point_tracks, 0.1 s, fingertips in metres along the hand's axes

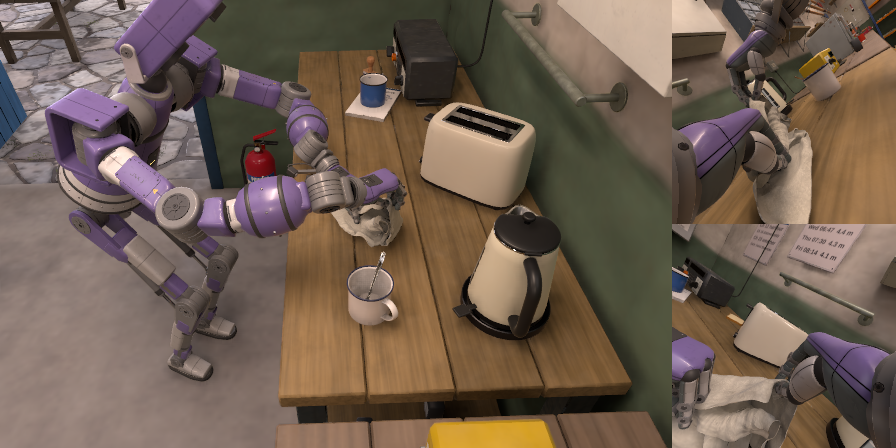R 121 -51 1133, 38 46 80, 73 -69 5, 0, tips 16 43 123, 22 55 125, 4 53 124, -12 51 122. L 48 -14 1256, 34 89 30, -57 -7 82, 0, tips 9 -49 122, 17 -53 126, 7 -45 62, -10 -43 56. Camera 1691, -2 -75 -66
0: (370.9, 172.3, 1.037)
1: (384.3, 203.6, 1.132)
2: (390.5, 197.6, 1.134)
3 thumb: (0.016, 0.043, 0.123)
4 index: (0.022, 0.055, 0.125)
5 middle: (0.004, 0.053, 0.124)
6 ring: (-0.012, 0.051, 0.122)
10: (338.2, 174.0, 1.220)
11: (351.6, 217.1, 1.264)
12: (356.3, 217.6, 1.248)
13 thumb: (0.009, -0.049, 0.122)
14 index: (0.017, -0.053, 0.126)
15 middle: (0.007, -0.045, 0.062)
16 ring: (-0.010, -0.043, 0.056)

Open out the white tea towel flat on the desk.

0: (370.5, 168.1, 1.031)
1: (384.0, 199.9, 1.127)
2: (390.3, 194.0, 1.128)
3 thumb: (0.017, 0.059, 0.115)
4 index: (0.021, 0.045, 0.121)
5 middle: (0.004, 0.050, 0.122)
10: (339.0, 176.7, 1.225)
11: (351.9, 219.5, 1.271)
12: (356.7, 220.0, 1.255)
13 thumb: (0.017, -0.064, 0.116)
14 index: (0.021, -0.029, 0.115)
15 middle: (0.007, -0.044, 0.063)
16 ring: (-0.010, -0.042, 0.056)
